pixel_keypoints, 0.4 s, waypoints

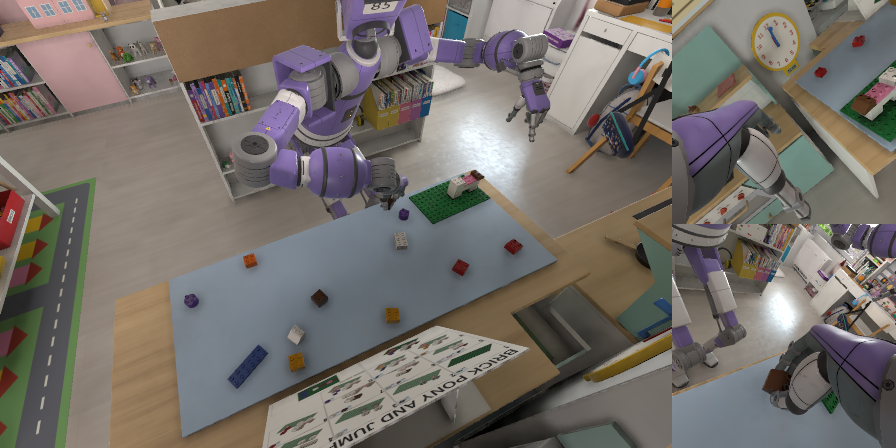R 160 -66 940, 5 64 77, 53 -67 52, 26, tips 15 27 124, 24 67 125, 7 68 125, -10 41 58. L 582 -301 978, 6 64 77, -26 -73 63, 71, tips 15 12 123, 15 -104 124, 6 -44 74, -10 -41 66. Base. Camera 753, -5 -64 -77

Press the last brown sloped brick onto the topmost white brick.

R567411493559461500567453488t503530488i498484495m499486494r500501498 L699301499673344502693369497t500500500i500498500m500500500r500500500 B500500500
